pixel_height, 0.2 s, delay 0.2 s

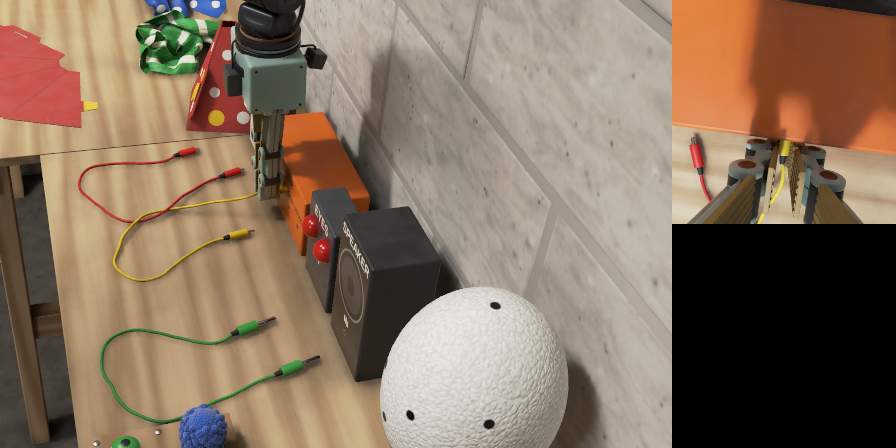R -30 855 1173, 4 100 2, 30 1 -95, 10. Camera 912, 5 62 78, 100 -9 0

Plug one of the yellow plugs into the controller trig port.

R266181058499501500523
